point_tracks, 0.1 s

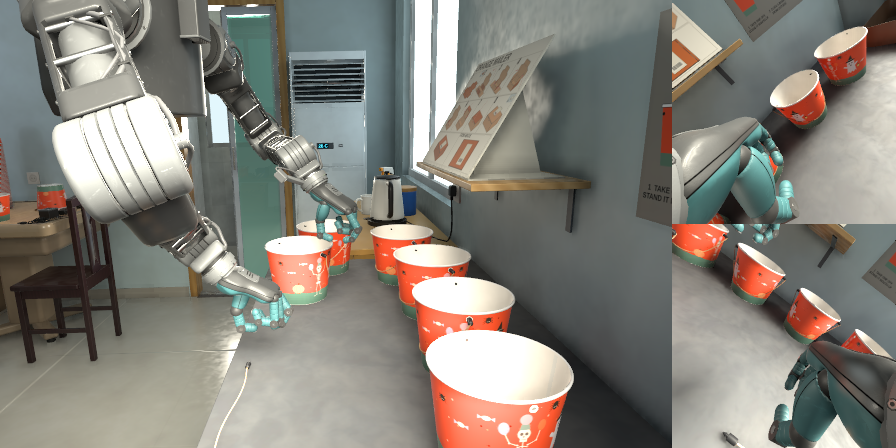R -132 201 833, 8 97 23, 99 -10 6, 11, tips 18 28 107, 18 66 108, 7 43 74, -10 40 66. L 5 45 1018, 2 98 22, -93 -6 37, 12, tips 17 -28 107, 17 -66 108, 6 -43 74, -10 -40 66. Base. Camera 453, -2 -98 -21
0: (255.7, 270.4, 0.806)
1: (254.9, 333.0, 0.832)
2: (272.0, 331.2, 0.834)
3: (0.018, 0.028, 0.107)
4: (0.018, 0.066, 0.108)
5: (0.007, 0.043, 0.074)
6: (-0.010, 0.040, 0.066)
10: (336.2, 190.0, 0.992)
11: (330.9, 242.3, 1.024)
12: (344.0, 243.4, 1.012)
13: (0.017, -0.028, 0.107)
14: (0.017, -0.066, 0.108)
15: (0.006, -0.043, 0.074)
16: (-0.010, -0.040, 0.066)
base: (0.000, 0.000, 0.000)

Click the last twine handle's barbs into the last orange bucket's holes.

0: (232.8, 280.6, 0.824)
1: (230.2, 341.8, 0.849)
2: (247.2, 340.2, 0.852)
4: (0.018, 0.067, 0.108)
5: (0.006, 0.043, 0.073)
10: (336.5, 190.1, 0.992)
11: (331.1, 242.4, 1.024)
12: (344.2, 243.5, 1.012)
13: (0.017, -0.027, 0.106)
16: (-0.010, -0.041, 0.066)
